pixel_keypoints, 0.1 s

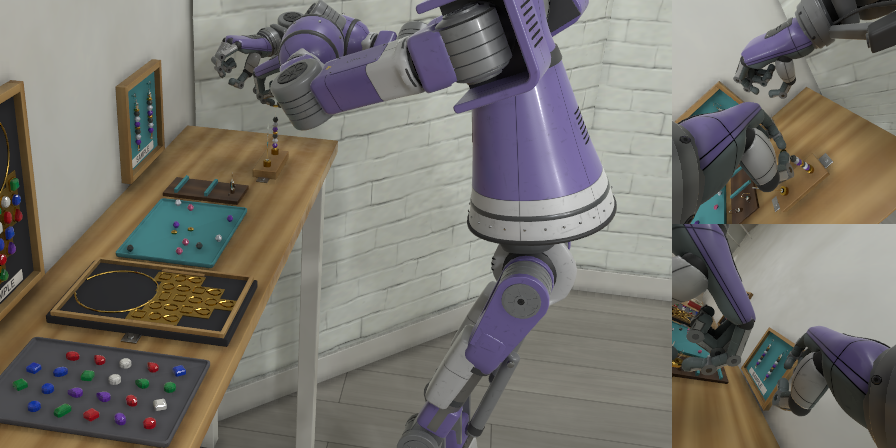R -236 -299 1900, -50 86 -11, -50 -39 -77, 8, tips 17 31 106, 18 64 108, 6 43 74, -10 40 66. L -127 -239 1873, -5 90 44, 94 19 -28, 1, tips 18 -35 106, 19 -56 108, 7 -45 65, -11 -42 57. Base. Camera 729, 4 -90 -44

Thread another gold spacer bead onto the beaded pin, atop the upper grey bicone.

R417217500393293501383281499t500499500i500500500m500500500r500500501 L439244500442329501435327500t500497499i500503498m500500500r500500500
